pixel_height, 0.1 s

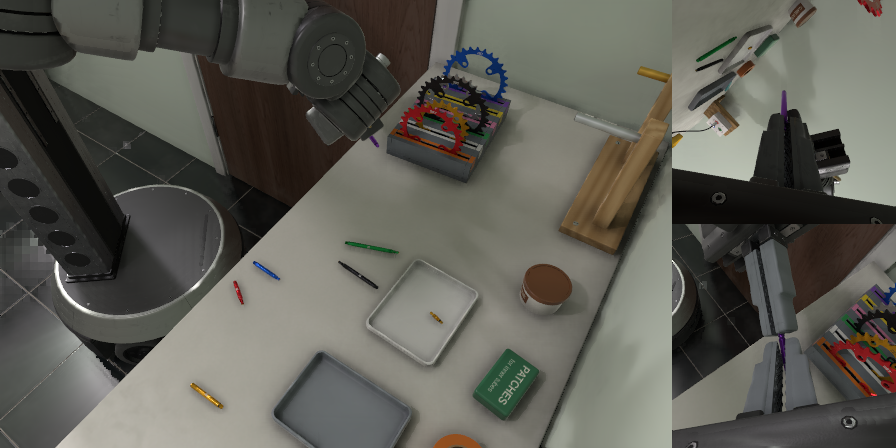R 10 454 575, 1 68 73, 83 -42 38, 5. L -1 459 607, 47 17 -86, 58 -80 16, 3. Camera 594, -2 78 63, 100 3 0

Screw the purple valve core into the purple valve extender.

R352110140500500500495 L343100135529510447497
